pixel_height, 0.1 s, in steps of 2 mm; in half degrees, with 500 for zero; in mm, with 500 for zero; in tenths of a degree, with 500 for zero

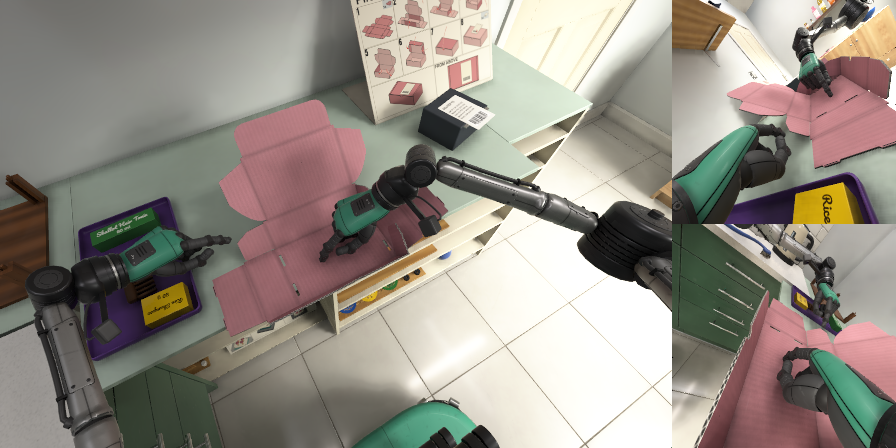R 16 559 316, -7 100 -3, -97 -7 -24, 0, tips 33 78 94, 28 109 121, 6 40 64, -10 38 59, -22 37 54. L -277 544 282, 32 89 31, -65 45 -62, 0, tips 33 -78 94, 29 -110 122, 6 -40 64, -10 -37 59, -22 -38 54. Base. Camera 1464, -2 83 56, 100 3 0

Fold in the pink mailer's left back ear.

R353249444502500492500t500500500i496471504m500500500l500501501 L214260450502501498500t500500500i500500500m500500500r500500500l500500500 B500500500
